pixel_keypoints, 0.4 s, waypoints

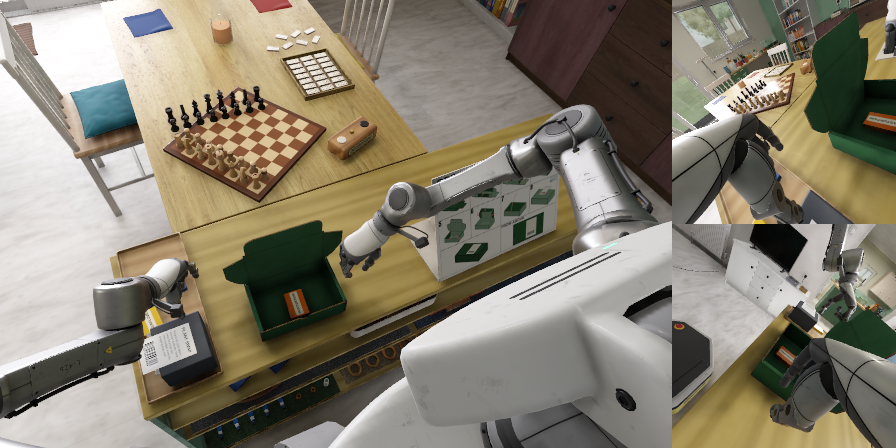R 53 114 1069, -6 57 82, -90 32 -29, 15, tips 15 29 134, 17 73 135, 7 47 80, -11 44 71. L -331 157 976, 9 55 83, -8 84 -54, 56, tips 11 -2 134, 16 -100 136, 7 -47 80, -11 -43 71. Base. Camera 1779, 6 -57 -82

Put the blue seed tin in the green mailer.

R526529500526565499515570501t500500499i500500499m500500499r500500500 L294529535324583539319546531t500500500i500500500m500500500r500500500 B500500500
